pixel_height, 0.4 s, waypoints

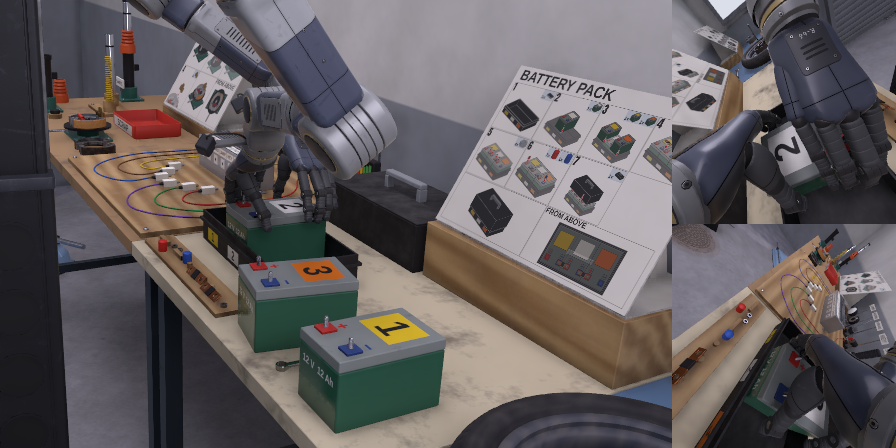R -124 446 1310, 18 98 5, -51 5 86, 96, tips 15 -19 119, 21 113 120, 4 114 121, -12 114 118, -28 112 97. L -51 440 1356, -7 99 -10, -52 5 85, 96, tips 15 19 119, 22 -113 120, 4 -114 121, -12 -114 117, -28 -111 98. Base. Camera 534, 2 32 95, 100 -6 0

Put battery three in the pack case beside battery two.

R250180154t501500500i500500500m500500500r500500500l500500500 L294172159t500501500i500500499m500499500r500500500l500500500 B499500499
